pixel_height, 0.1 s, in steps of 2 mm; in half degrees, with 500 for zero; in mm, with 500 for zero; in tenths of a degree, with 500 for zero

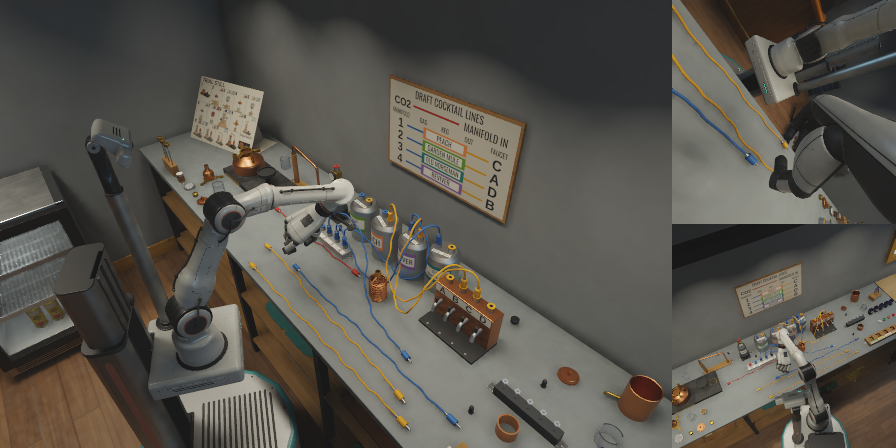R -201 1090 1283, -27 89 37, -81 1 -59, 18, tips 24 39 154, 24 95 156, 9 62 105, -14 57 94, -30 55 84. Base. Camera 2029, -4 61 79, 100 6 0

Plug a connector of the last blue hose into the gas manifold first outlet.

R298246470499500499500t500500500i500500500m500500500r500500500l500500500 B484536500
